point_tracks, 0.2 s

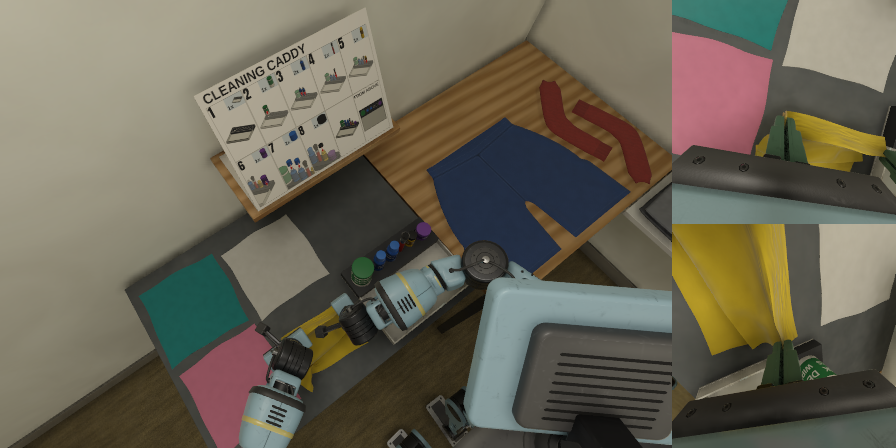R 21 238 1113, -15 5 99, -56 -83 -5, 2. L -137 317 1058, -21 12 97, 80 -55 24, 3. Base. Camera 1210, 0 -40 -92
0: (350.5, 316.3, 0.994)
1: (344.8, 311.6, 1.113)
2: (340.3, 305.1, 1.112)
10: (287.6, 350.6, 0.941)
11: (286.8, 339.5, 1.061)
12: (279.7, 344.8, 1.055)
base: (0.000, 0.000, 0.000)

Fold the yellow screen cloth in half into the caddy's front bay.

0: (346.9, 315.7, 1.004)
1: (341.6, 309.4, 1.124)
2: (337.6, 303.6, 1.122)
10: (284.6, 347.3, 0.954)
11: (284.0, 337.6, 1.073)
12: (277.7, 342.2, 1.068)
